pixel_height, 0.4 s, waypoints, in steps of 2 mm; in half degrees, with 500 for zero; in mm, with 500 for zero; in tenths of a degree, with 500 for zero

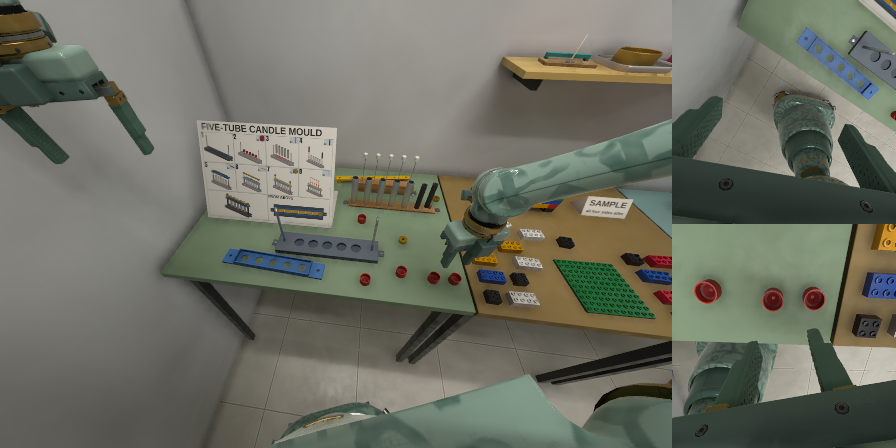R 286 453 293, 2 100 -1, 99 -2 15, 44. L -357 176 313, 0 100 0, 98 0 21, 110. Base. Camera 1378, 0 74 67, 100 0 0

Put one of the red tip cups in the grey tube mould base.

R439270426501501500500 L098148601500500501500 B500500500
